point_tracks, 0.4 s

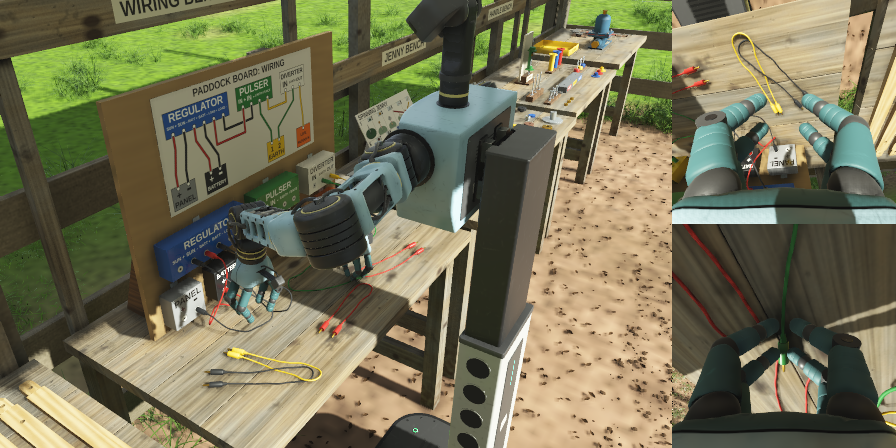R 58 147 1700, -2 88 47, -53 -41 74, 10, tips 19 -12 130, 19 14 129, -19 11 129, -19 -12 129. L -174 179 1224, -3 85 53, -70 36 -62, 35, tips 19 26 131, 19 -26 131, -19 -26 131, -19 26 131. Base. Camera 992, -2 -87 -49
0: (355.8, 237.5, 1.643)
1: (357.2, 274.8, 1.689)
2: (351.7, 270.1, 1.711)
3: (0.019, -0.012, 0.130)
4: (0.019, 0.014, 0.129)
5: (-0.019, 0.011, 0.129)
6: (-0.019, -0.012, 0.129)
10: (251.2, 261.1, 1.161)
11: (243.5, 312.4, 1.207)
12: (263.7, 300.7, 1.242)
13: (0.019, 0.026, 0.131)
14: (0.019, -0.026, 0.131)
15: (-0.019, -0.026, 0.131)
16: (-0.019, 0.026, 0.131)
base: (0.000, 0.000, 0.000)

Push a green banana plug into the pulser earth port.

0: (356.1, 240.7, 1.648)
1: (357.6, 278.1, 1.693)
2: (351.5, 272.8, 1.717)
3: (0.019, -0.014, 0.131)
4: (0.019, 0.013, 0.131)
5: (-0.019, 0.013, 0.131)
6: (-0.019, -0.014, 0.131)
10: (251.2, 261.1, 1.161)
11: (243.4, 312.4, 1.207)
12: (263.7, 300.7, 1.242)
13: (0.019, 0.025, 0.131)
